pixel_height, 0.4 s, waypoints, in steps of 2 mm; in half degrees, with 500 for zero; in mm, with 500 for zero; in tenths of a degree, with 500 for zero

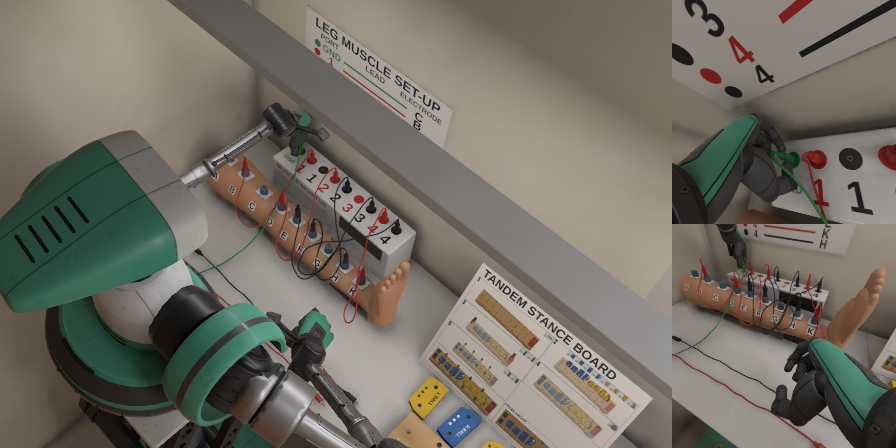R -8 1483 772, -40 86 30, 61 0 79, 11, tips 17 28 106, 17 66 108, 7 43 74, -10 40 66, -22 39 59. L -11 1456 1285, 0 100 1, -33 1 -95, 8, tips 18 -28 107, 18 -58 108, 7 -45 64, -10 -42 57, -22 -41 52. Base. Camera 2420, 5 81 58, 100 -6 0

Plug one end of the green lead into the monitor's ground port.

R294329468501500500500t500500500i500500500m500500500r500500500l500500499 L300144483500499500507t500501499i498486499m499501509r500504507l501502507 B500500500
